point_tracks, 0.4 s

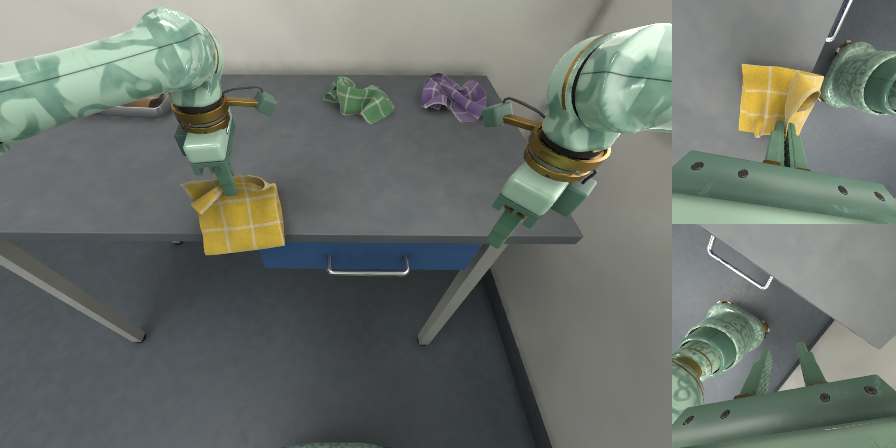R 235 7 424, -1 61 79, 71 -56 43, 36. L -178 -64 511, 0 64 77, 13 76 -64, 3. Base. Head 0 52. Camera 1323, 0 -62 -79
0: (552.8, 161.8, 0.328)
1: (493.7, 239.5, 0.412)
2: (512.5, 217.1, 0.436)
10: (205.9, 121.2, 0.419)
11: (228.5, 189.9, 0.504)
12: (229.8, 180.6, 0.519)
base: (0.000, 0.000, 0.000)
head: (-0.002, 0.908)

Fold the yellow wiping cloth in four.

0: (553.0, 161.8, 0.329)
1: (493.8, 239.5, 0.412)
2: (512.5, 217.1, 0.436)
10: (219.7, 120.2, 0.495)
11: (236.3, 184.8, 0.567)
12: (237.5, 178.9, 0.582)
head: (-0.001, 0.908)
